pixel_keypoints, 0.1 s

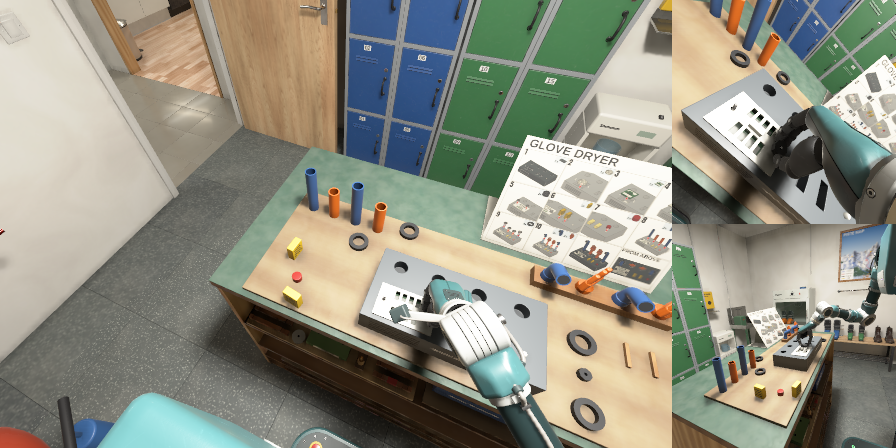R 201 191 649, 0 62 79, 20 -77 60, 17, tips 14 30 124, 24 63 126, 7 62 126, -10 41 57, -22 41 52. Base. Camera 732, 0 -62 -79

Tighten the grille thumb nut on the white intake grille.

R607595501589638510594627492t504511497i499492498m499493497r500501499l500500500 B500500500
